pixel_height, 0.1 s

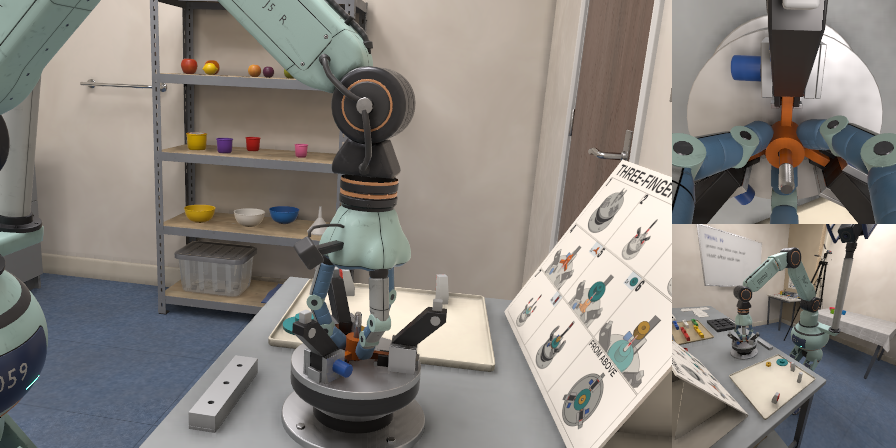R 36 278 614, -1 100 -1, -35 0 94, 18, tips 0 -17 146, 16 9 146, -14 8 146. Base. Camera 372, 1 24 97, 100 -4 0

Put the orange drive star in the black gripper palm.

R357344088500500500485t500515492i480488488m519491489
